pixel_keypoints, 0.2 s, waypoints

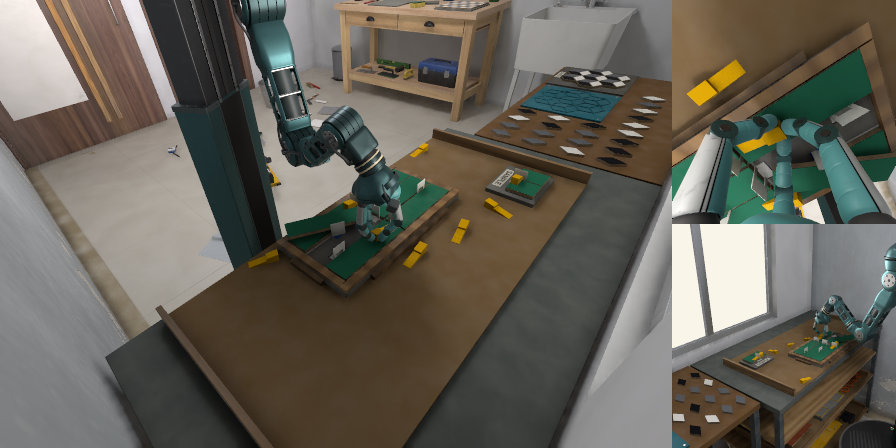R 82 23 756, 0 85 53, -96 -14 23, 10, tips 0 -18 151, 4 3 151, -15 8 151. Base. Camera 563, -7 -77 -64

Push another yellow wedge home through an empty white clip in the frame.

R538443504541515509532513506t500510495i492495495m511491493 B500500500
